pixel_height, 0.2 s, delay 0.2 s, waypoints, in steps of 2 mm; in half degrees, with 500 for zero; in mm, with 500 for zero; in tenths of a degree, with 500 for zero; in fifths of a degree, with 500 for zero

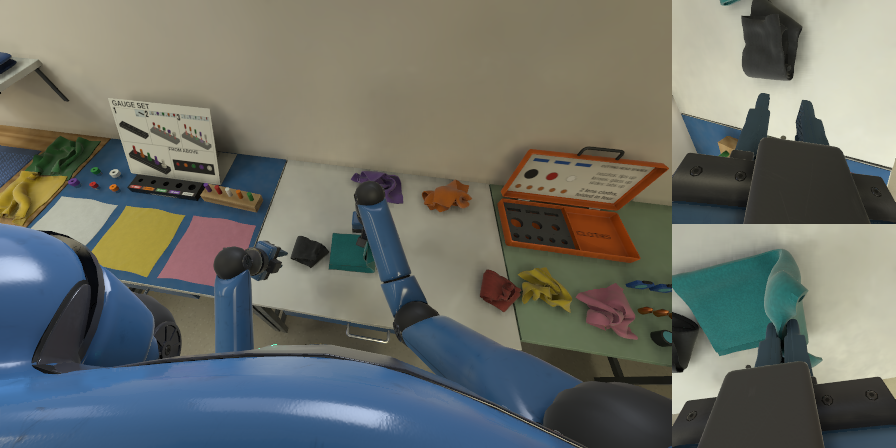R 106 731 399, 9 100 -2, 99 -9 -11, 8. L -171 704 316, 24 86 44, -41 50 -76, 30. Base. Head 10 58. Camera 1638, 0 85 53, 100 0 0

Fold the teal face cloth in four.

R352236449500500494497 L275257467501500499500 B500500500 E501500
